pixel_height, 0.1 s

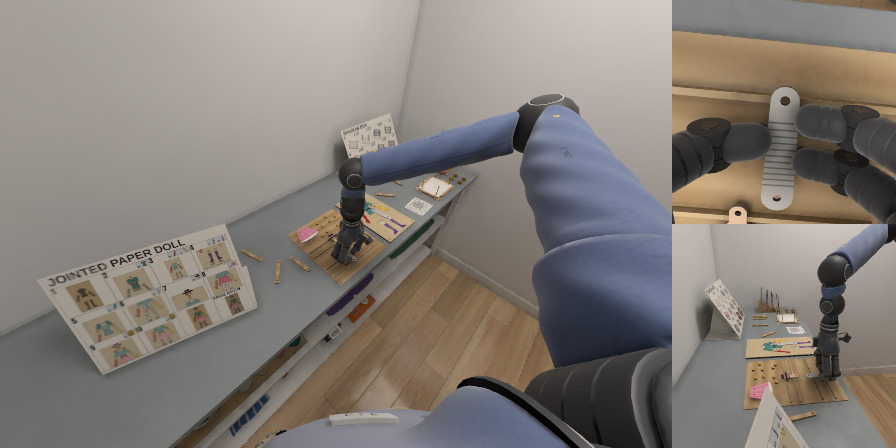R 51 690 538, 0 100 0, -71 0 -71, 13, tips 0 -19 159, 15 16 160, -15 16 160. Base. Camera 719, 0 69 72, 100 0 0

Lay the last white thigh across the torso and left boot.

R356244034500503500487t500502498i500499499m500497499 B500500500
